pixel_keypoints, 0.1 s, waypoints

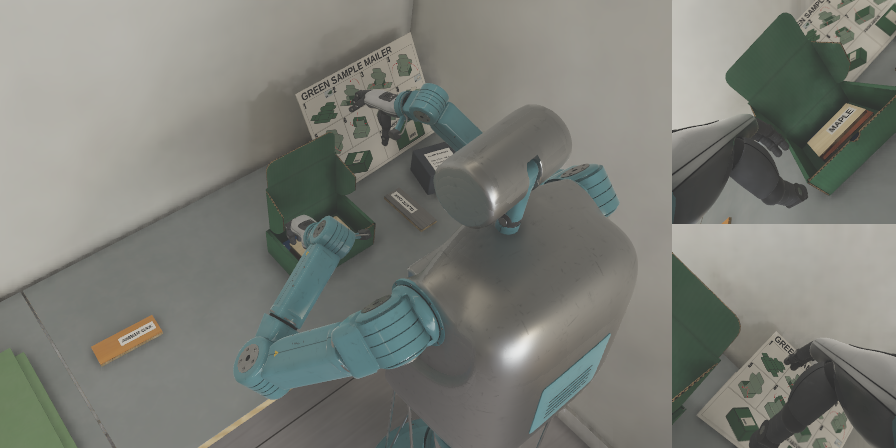R 80 -241 1657, -22 44 87, -63 -74 22, 96, tips 15 -12 123, 21 105 124, 4 107 125. L -68 57 1552, -9 57 82, 55 71 -43, 55, tips 15 -12 125, 21 -82 126, 4 -82 125. Base. Camera 2181, 1 -66 -75

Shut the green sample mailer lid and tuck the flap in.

R535313502536381502508335502t500500500i500501500m500500500 L462484488468548488453517488t500498500i500502500m500502500 B500500500
